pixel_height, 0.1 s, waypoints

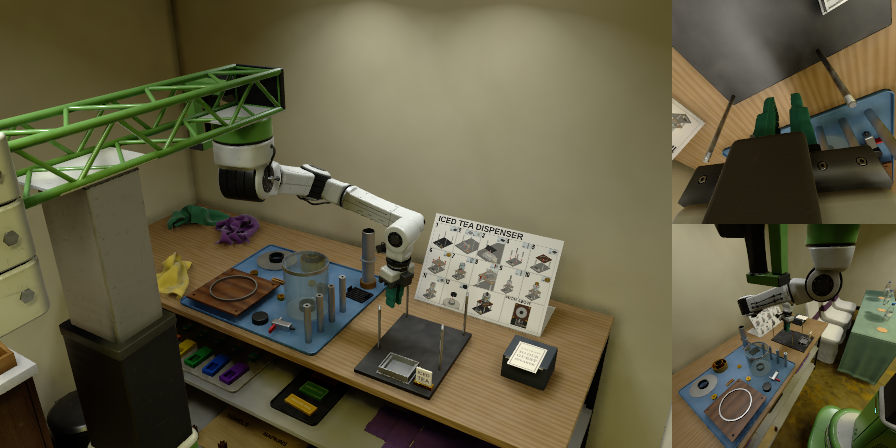R 152 922 1447, -6 100 8, -76 0 -64, 17. Base. Camera 1073, -1 42 91, 100 2 0

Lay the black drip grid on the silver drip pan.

R380291121503561501500 B500500500
